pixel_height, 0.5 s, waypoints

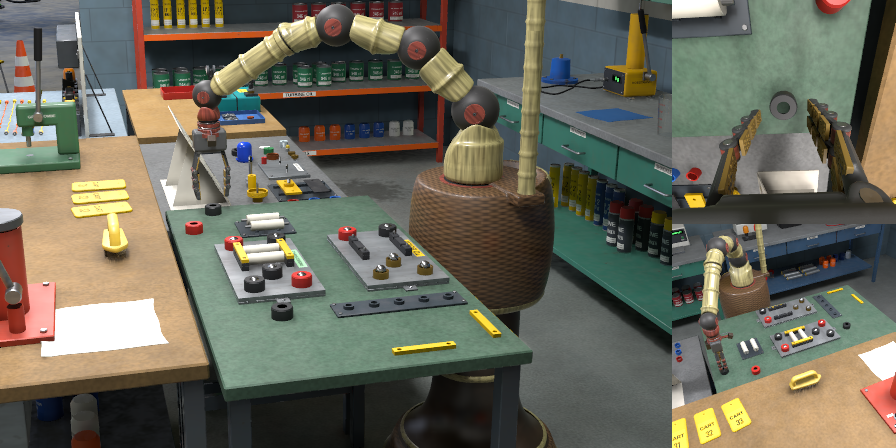R -357 770 2694, 1 100 0, -97 1 -26, 68. Base. Camera 832, 0 31 95, 100 0 0

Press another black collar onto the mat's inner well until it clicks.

R211193055500500500500 B500500500
